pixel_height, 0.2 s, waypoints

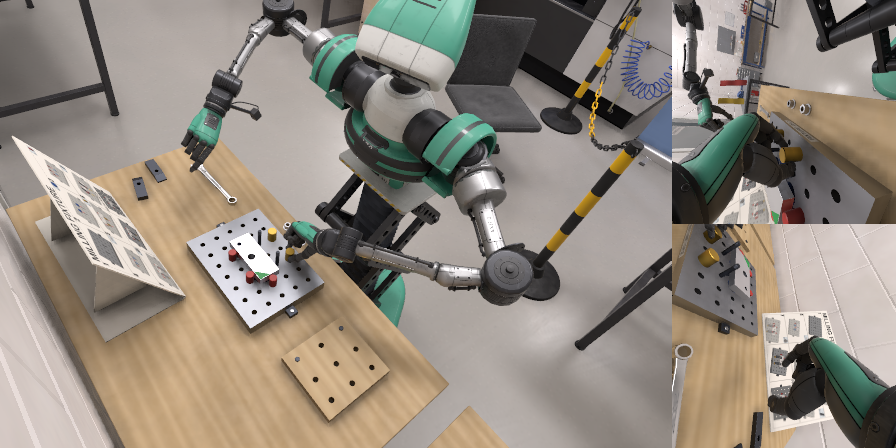R -259 824 893, -48 84 -24, 12 -21 -97, 32, tips 15 14 124, 15 79 125, 6 44 74, -10 40 67, -22 39 60. L 16 915 689, -55 83 -8, 22 5 -97, 11, tips 15 -30 124, 15 -66 125, 6 -45 62, -10 -43 56, -22 -42 51. Base. Camera 970, 11 75 65, 99 -14 0

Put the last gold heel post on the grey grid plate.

R179164126504534495501t500500500i500500500m500501500r501500500l500500500 L295249095500499501512t500511500i500491500m500501504r500502502l500501502 B500500501
